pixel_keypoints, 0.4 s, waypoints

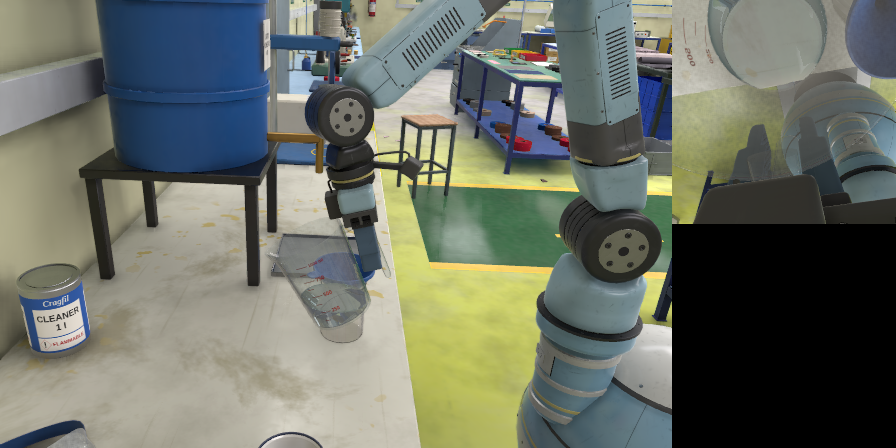R 53 51 829, 22 91 35, 2 -36 93, 26. Camera 586, 3 -92 -39

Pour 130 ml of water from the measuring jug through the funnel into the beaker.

R547421530578529529579521499
